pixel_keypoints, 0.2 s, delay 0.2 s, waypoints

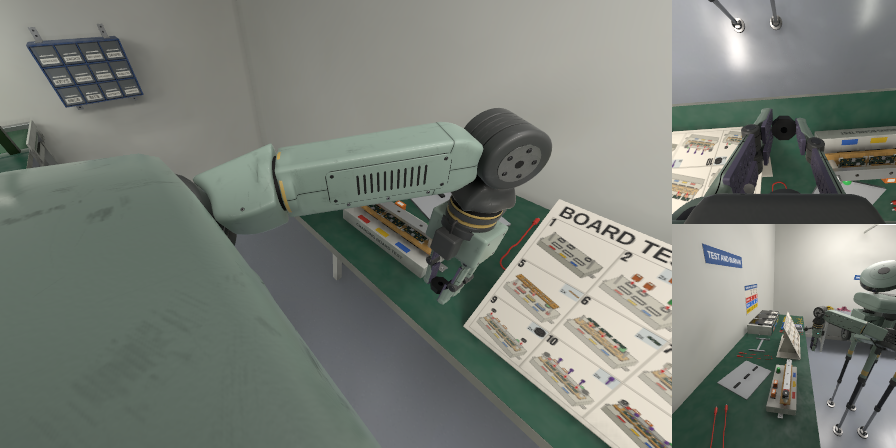R 180 99 458, 0 74 67, -56 -55 61, 29. Base. Head 52 41. Camera 536, 0 -75 -66

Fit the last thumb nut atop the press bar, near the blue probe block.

R625498526609580541598569502 B500500501
